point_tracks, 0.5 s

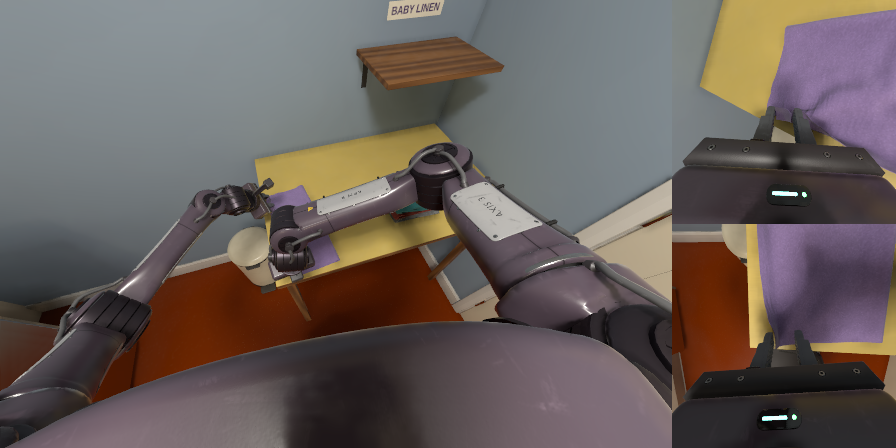R -129 137 673, -16 33 93, 91 -32 27, 30. L -248 -83 819, 14 -9 99, 51 86 1, 26. Base. Camera 671, 0 -55 -83
0: (291.0, 261.5, 0.561)
1: (284.0, 271.6, 0.666)
2: (300.0, 265.5, 0.679)
10: (250.4, 200.1, 0.701)
11: (270.5, 205.8, 0.819)
12: (264.0, 195.0, 0.819)
base: (0.000, 0.000, 0.000)

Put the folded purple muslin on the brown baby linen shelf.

0: (285.1, 261.0, 0.550)
1: (277.3, 272.1, 0.653)
2: (294.5, 265.2, 0.669)
10: (247.2, 195.3, 0.688)
11: (268.0, 203.4, 0.807)
12: (260.7, 190.6, 0.807)
